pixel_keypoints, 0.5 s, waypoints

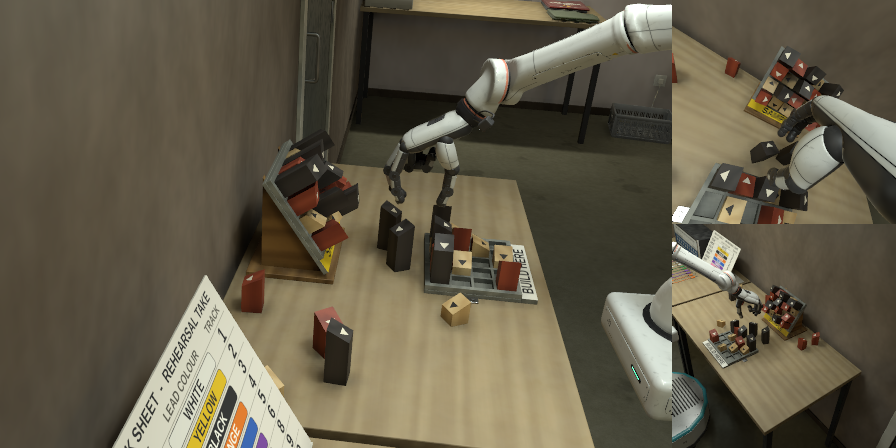R 182 -61 1597, -4 90 44, -97 -15 21, 65, tips 21 23 177, 34 109 179, 9 110 178, -14 57 94, -30 56 84. Base. Camera 814, 6 -90 -44

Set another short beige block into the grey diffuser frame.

R546416396562510394519495404t500500500i500500500m500500500r500500499l500499501 B500500500
